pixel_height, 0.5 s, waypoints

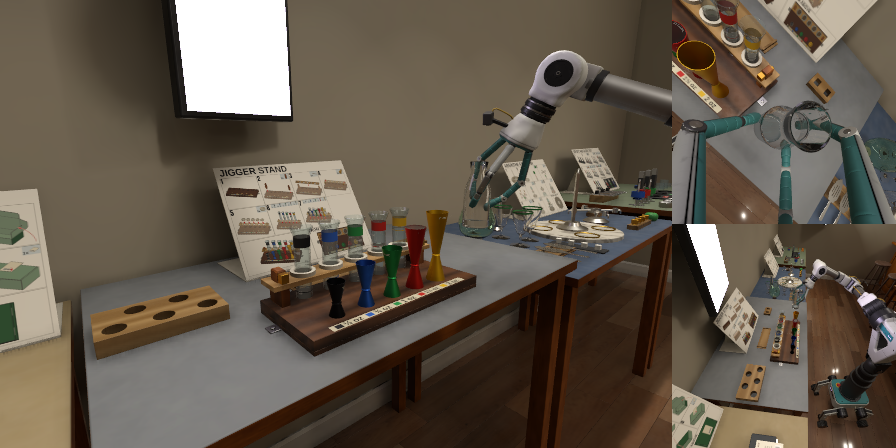R 332 131 824, -36 87 35, 61 -7 79, 50, tips 0 -46 198, 20 15 201, -19 15 202. Base. Camera 308, -1 21 98, 100 3 0

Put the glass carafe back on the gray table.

R493223101504495498485t500514498i488490496m512492496 B500500500
